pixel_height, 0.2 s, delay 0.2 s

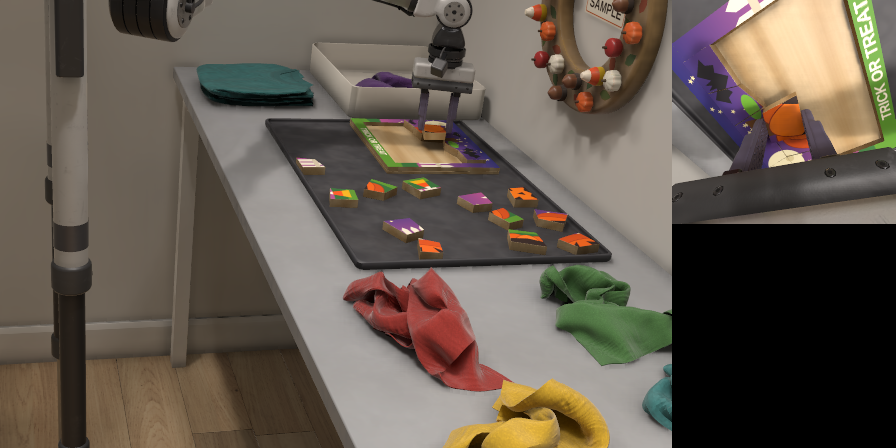R 255 606 1876, 0 100 0, -100 0 2, 41. Base. Camera 663, 4 41 91, 99 -11 0

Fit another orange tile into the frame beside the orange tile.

R433131042499502499492
